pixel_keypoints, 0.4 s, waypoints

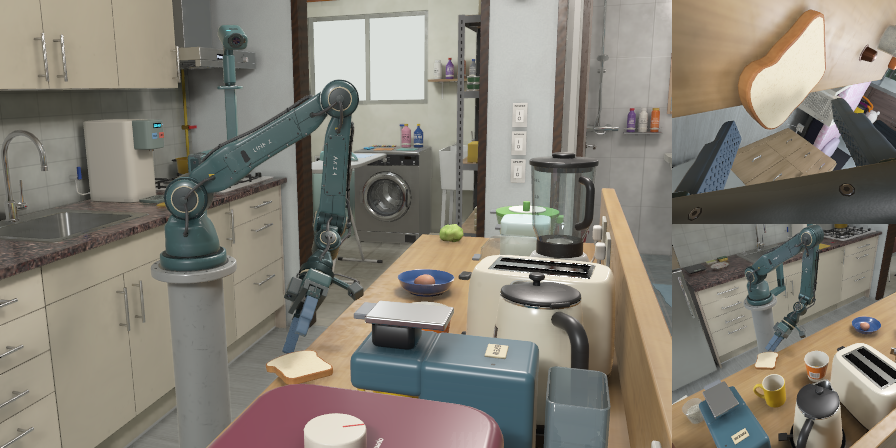R -74 210 1197, -25 76 -60, 31 -53 -79, 80. Camera 483, -2 -98 -20

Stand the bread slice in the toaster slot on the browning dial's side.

R469624477444722477458692475
